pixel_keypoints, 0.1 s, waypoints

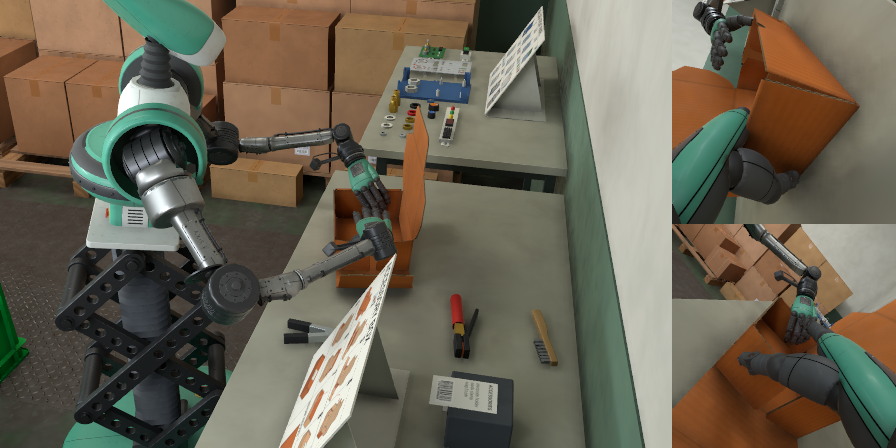R 74 65 1772, 8 57 81, -15 -80 58, 85, tips 72 49 108, 27 144 97, 4 153 102, -18 145 97, -40 123 85. L 102 -32 2029, 50 82 29, 1 -34 94, 5, tips 15 -32 124, 21 -51 125, 4 -52 125, -12 -54 122, -28 -56 109. Base. Camera 993, 2 -87 -49

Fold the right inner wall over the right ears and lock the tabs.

R530496501536568502528515500i500500499m500500500r500500500l500500501 L514429503538484501538488504t502482494i499507497m501505497r500503499l501502499 B500500500
